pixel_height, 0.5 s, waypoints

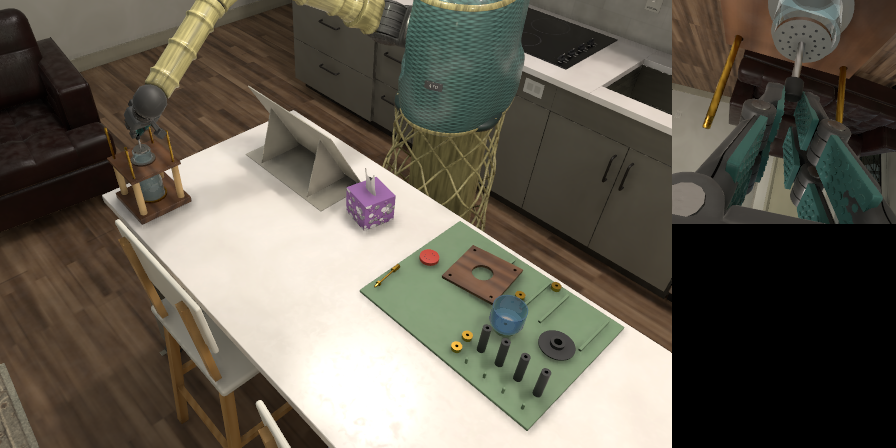R -596 972 1485, -47 71 53, -76 -2 -65, 12. Base. Camera 1250, 0 67 74, 100 -1 0

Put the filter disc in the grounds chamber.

R135130270500500500489 B500500500
